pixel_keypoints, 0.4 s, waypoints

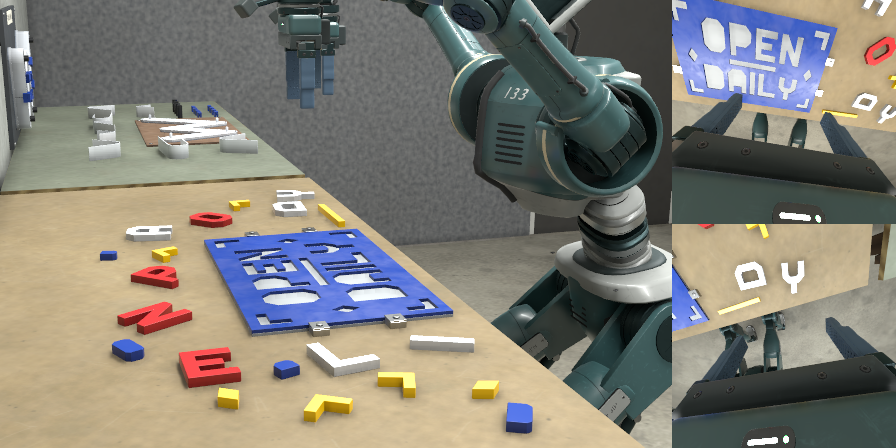R -28 -268 1827, 0 97 25, -21 -24 95, 110. L -55 -195 1433, 0 97 25, -21 -24 95, 110. Base. Camera 422, 0 -97 -25

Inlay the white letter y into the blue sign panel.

R484198500 L462187500 B546435512
